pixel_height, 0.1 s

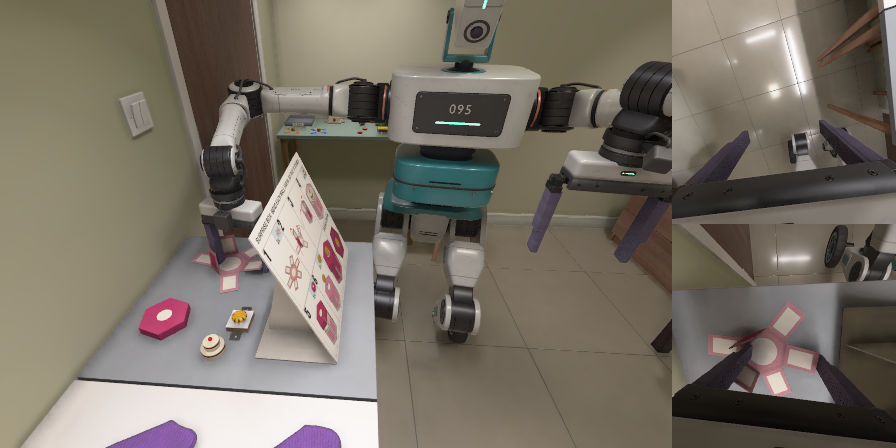R -231 497 593, 0 100 0, 96 0 -27, 115. L 417 340 437, 0 100 0, -98 0 22, 128. Base. Camera 512, -1 55 84, 100 1 0

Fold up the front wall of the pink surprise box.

R242262012500500500500 L576247171 B500500500
